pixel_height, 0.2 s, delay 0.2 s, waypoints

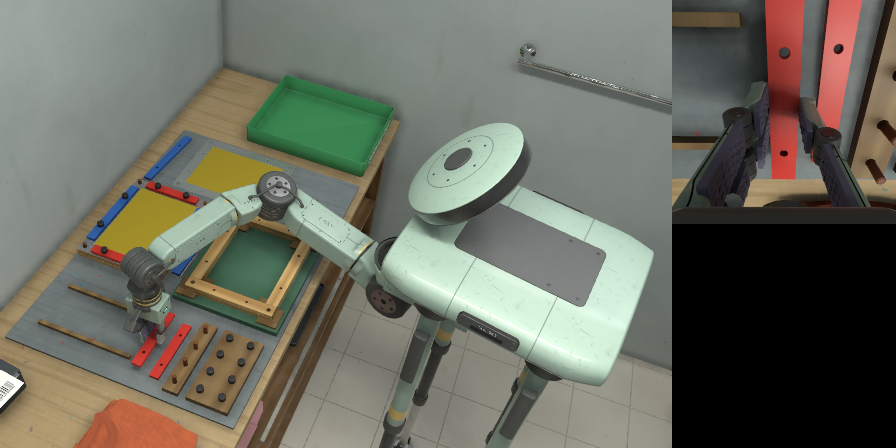R -298 1403 939, 0 100 0, 94 0 -34, 23. Base. Camera 1457, 7 72 69, 100 -10 0

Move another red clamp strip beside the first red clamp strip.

R153337041500501500489 B500500500
